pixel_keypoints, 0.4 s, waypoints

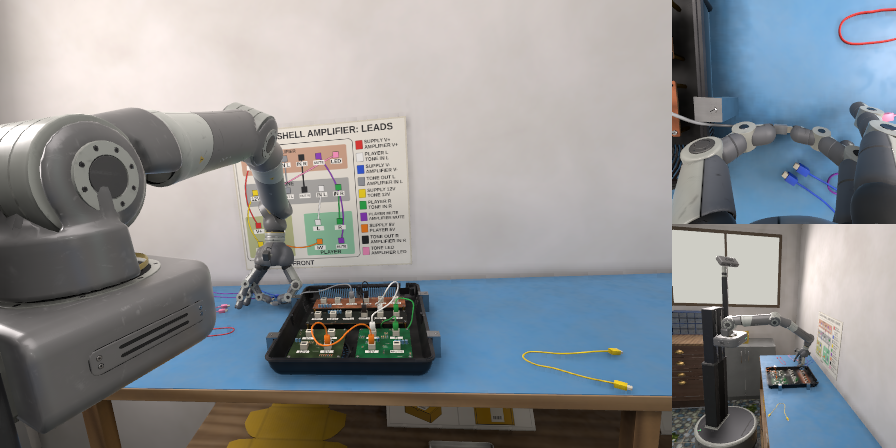R -181 228 1081, -1 100 -6, -99 0 14, 17, tips 0 -22 158, 30 95 176, 0 18 160, -30 95 176. Base. Camera 437, -8 -98 -19

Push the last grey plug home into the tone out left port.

R438559502442620503433620501t500506497i500500501m500492496r500500500 B500500500
